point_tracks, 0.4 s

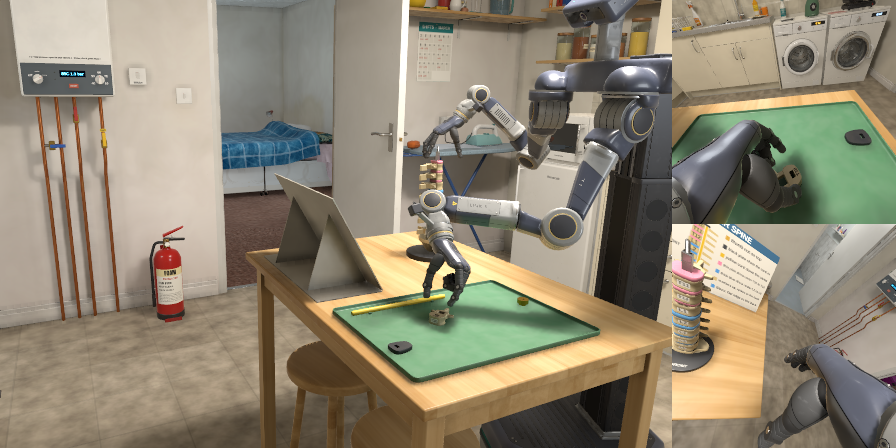R 377 -242 1938, -1 97 24, -100 0 -5, 96, tips 15 -12 123, 21 106 124, 4 106 125, -13 107 122, -28 104 102. L 237 166 1263, -35 93 -10, -69 -19 69, 32, tips 15 -14 124, 15 -79 125, 7 -43 74, -10 -40 66, -22 -40 59. Base. Camera 1275, 1 -97 -25
0: (444.5, 119.3, 1.909)
1: (458.8, 154.0, 1.941)
2: (426.1, 153.9, 1.936)
3: (0.015, -0.012, 0.123)
4: (0.021, 0.106, 0.124)
5: (0.004, 0.106, 0.125)
6: (-0.013, 0.107, 0.122)
7: (-0.028, 0.104, 0.102)
10: (455.8, 246.7, 1.275)
11: (429.2, 292.6, 1.281)
12: (448.0, 298.9, 1.245)
13: (0.015, -0.014, 0.124)
14: (0.015, -0.079, 0.125)
15: (0.007, -0.043, 0.074)
16: (-0.010, -0.040, 0.066)
17: (-0.022, -0.040, 0.059)
base: (0.000, 0.000, 0.000)

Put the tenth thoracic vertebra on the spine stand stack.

0: (444.4, 119.3, 1.909)
1: (458.7, 154.1, 1.941)
2: (426.0, 153.9, 1.936)
10: (455.5, 248.8, 1.276)
11: (429.1, 294.8, 1.282)
12: (447.9, 301.1, 1.246)
14: (0.015, -0.079, 0.126)
17: (-0.021, -0.040, 0.060)
